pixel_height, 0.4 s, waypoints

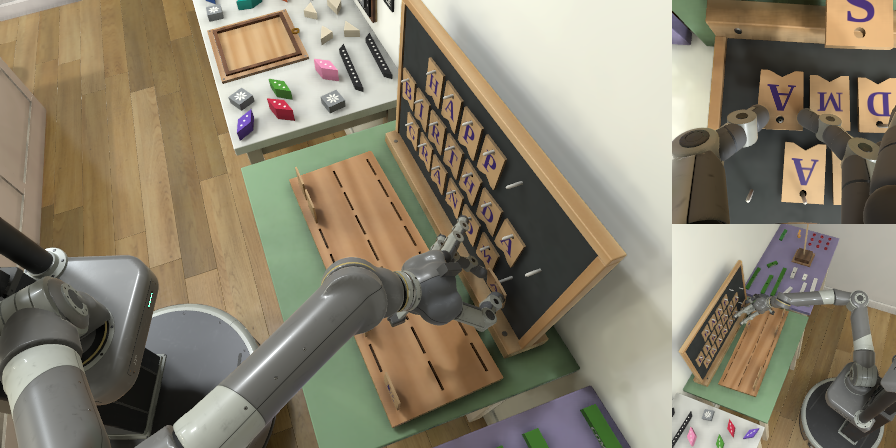R 197 703 301, 79 55 26, -32 0 95, 29, tips 0 -28 176, 30 117 164, 0 25 178, -30 115 165. Base. Camera 851, -7 85 53, 100 8 0

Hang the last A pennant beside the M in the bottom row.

R492281149500500500497t500501500i500505496m500498499r500505495 B500500500
